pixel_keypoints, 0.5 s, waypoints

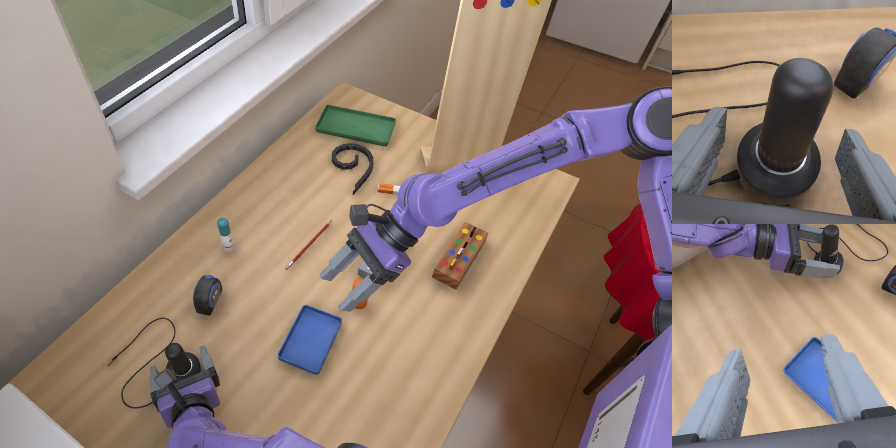R 5 107 854, -66 69 30, -47 -69 55, 56. L -295 267 981, -39 -37 84, 90 -33 27, 84. Base. Camera 970, 1 -63 -78

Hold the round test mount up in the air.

R551520500513621500491569500 L356772516372695515320727515
